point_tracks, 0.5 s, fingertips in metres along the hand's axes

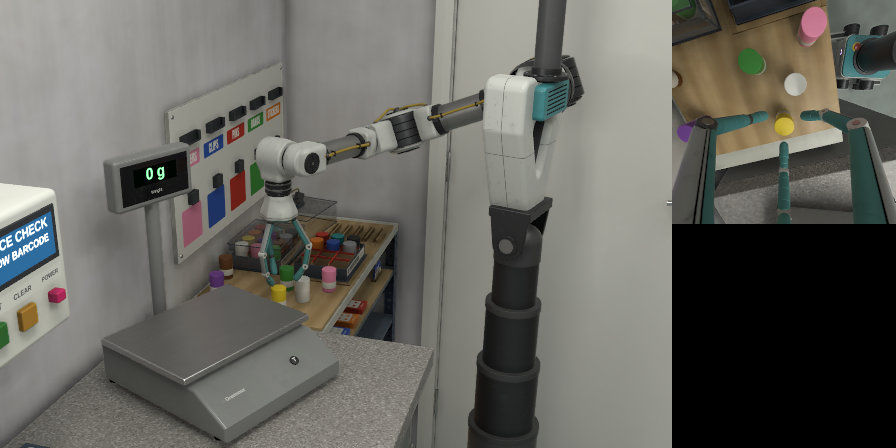R -129 121 1935, 0 94 35, 47 31 -83, 56, tips 0 -34 199, 30 18 199, -29 17 200. Base. Camera 878, 0 -94 -35
0: (278.3, 226.8, 1.893)
1: (272.9, 269.2, 1.966)
2: (286.5, 280.9, 1.903)
3 thumb: (0.000, -0.034, 0.199)
4 index: (0.030, 0.018, 0.199)
5 middle: (-0.029, 0.017, 0.200)
base: (0.000, 0.000, 0.000)

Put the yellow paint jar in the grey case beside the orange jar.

0: (276.4, 231.0, 1.889)
1: (270.7, 273.3, 1.962)
2: (284.3, 285.3, 1.898)
5 middle: (-0.030, 0.017, 0.200)
